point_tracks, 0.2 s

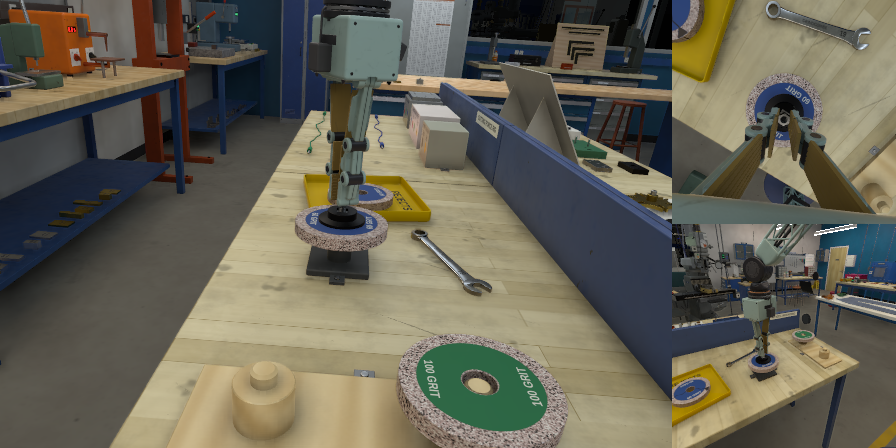R 12 -56 733, -6 92 38, 42 37 -83, 17. Base. Camera 358, 6 -92 -38
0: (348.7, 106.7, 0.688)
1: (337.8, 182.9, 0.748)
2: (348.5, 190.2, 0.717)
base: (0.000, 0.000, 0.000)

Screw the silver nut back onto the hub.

0: (348.5, 106.6, 0.687)
1: (340.1, 184.4, 0.741)
2: (345.8, 188.4, 0.724)
